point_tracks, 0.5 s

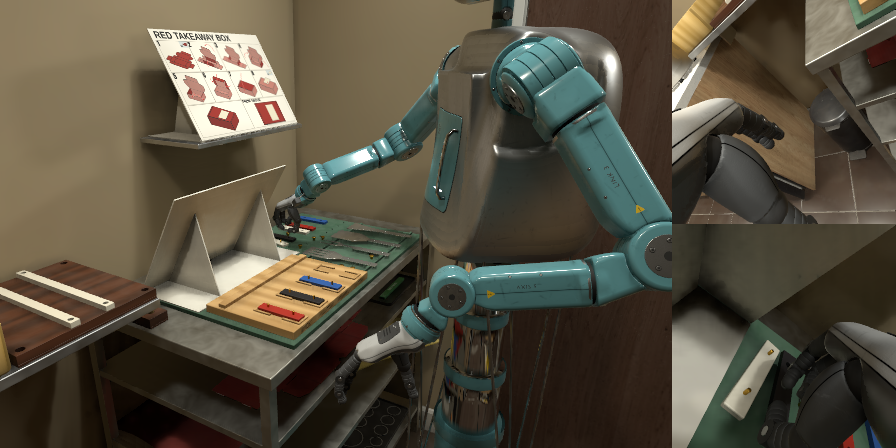R -155 25 1535, -5 93 37, -77 -28 58, 8, tips 18 31 107, 18 63 108, 7 44 74. L 70 280 813, 0 95 32, 100 0 1, 96, tips 15 12 123, 21 -106 124, 4 -106 125. Base. Camera 1432, 0 -95 -32
0: (286.4, 194.8, 1.491)
1: (288.9, 232.2, 1.527)
2: (282.6, 229.7, 1.543)
3: (0.018, 0.031, 0.107)
4: (0.018, 0.063, 0.108)
5: (0.007, 0.044, 0.074)
10: (379.1, 327.9, 0.774)
11: (411.6, 391.0, 0.813)
12: (342.0, 391.2, 0.812)
13: (0.015, 0.012, 0.123)
14: (0.021, -0.106, 0.124)
15: (0.004, -0.106, 0.125)
base: (0.000, 0.000, 0.000)

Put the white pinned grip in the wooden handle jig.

0: (284.4, 198.5, 1.498)
1: (286.5, 235.7, 1.534)
2: (280.3, 233.1, 1.550)
4: (0.018, 0.064, 0.108)
10: (379.3, 327.9, 0.774)
11: (411.7, 391.0, 0.813)
12: (342.1, 391.1, 0.812)
